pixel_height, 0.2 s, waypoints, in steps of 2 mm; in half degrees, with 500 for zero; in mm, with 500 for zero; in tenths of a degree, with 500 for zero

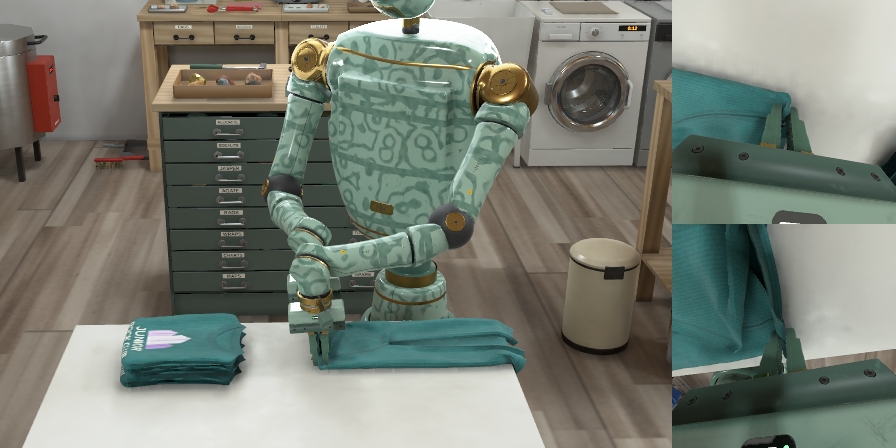R -34 1007 1844, 8 100 0, -100 8 -3, 8. L -26 1007 1709, 7 100 0, -100 7 -3, 9. Base. Camera 1803, 0 38 92, 100 -1 0

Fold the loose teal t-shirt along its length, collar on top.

R318326396500500500499 L322359396500500500499 B500500500
